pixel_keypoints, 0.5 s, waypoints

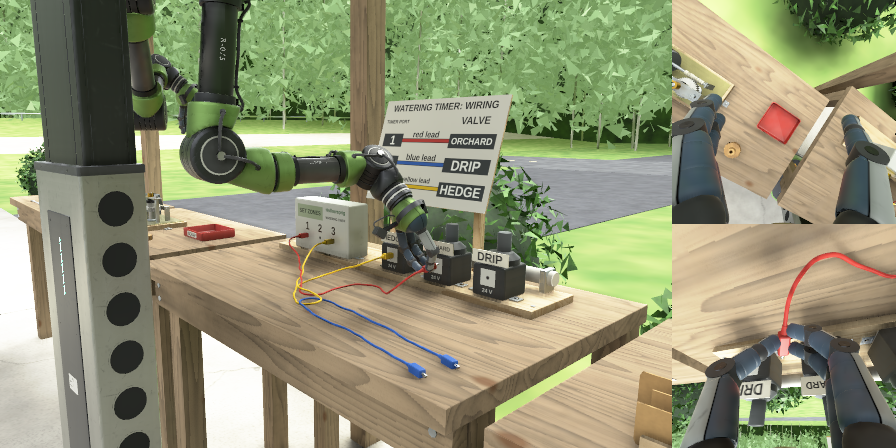R 190 86 1157, 35 89 30, -48 -10 87, 6, tips 0 -12 144, 12 11 146, -12 11 146. L -475 -346 1916, 27 80 53, 93 -7 -37, 126, tips 0 75 145, 12 -74 147, -12 -74 147. Base. Camera 373, -1 -98 -17

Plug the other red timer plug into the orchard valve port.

R582483550586560556580556548t500522488i500482491m500480490 L352306500 B500500500
